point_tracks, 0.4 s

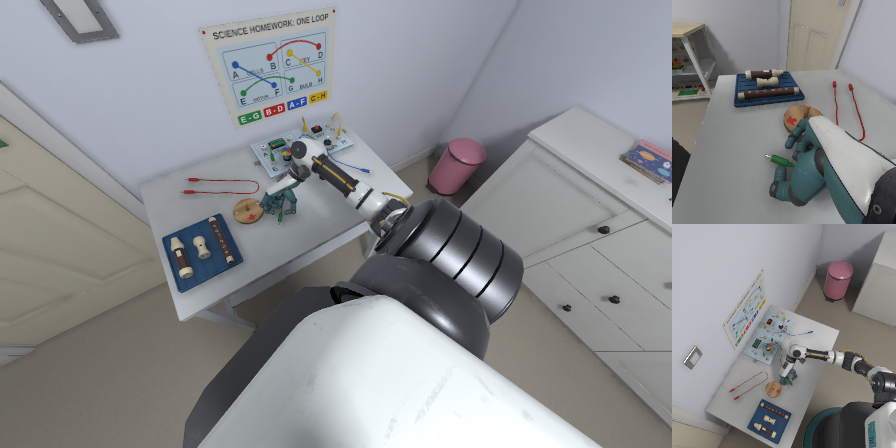R -181 -28 724, -5 88 47, -100 -2 -7, 16, tips 17 25 106, 17 69 108, 6 43 74, -10 40 66, -21 39 59. Base. Head -52 57. Camera 639, 7 -50 -87
0: (276.4, 178.1, 0.668)
1: (284.9, 214.4, 0.725)
2: (273.4, 214.2, 0.723)
3: (0.017, 0.025, 0.106)
4: (0.017, 0.069, 0.108)
5: (0.006, 0.043, 0.074)
6: (-0.010, 0.040, 0.066)
7: (-0.021, 0.039, 0.059)
base: (0.000, 0.000, 0.000)
head: (-0.906, 0.991)

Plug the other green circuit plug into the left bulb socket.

0: (277.5, 181.5, 0.682)
1: (285.1, 217.0, 0.738)
2: (274.0, 216.6, 0.736)
6: (-0.010, 0.041, 0.066)
head: (-0.903, 0.991)
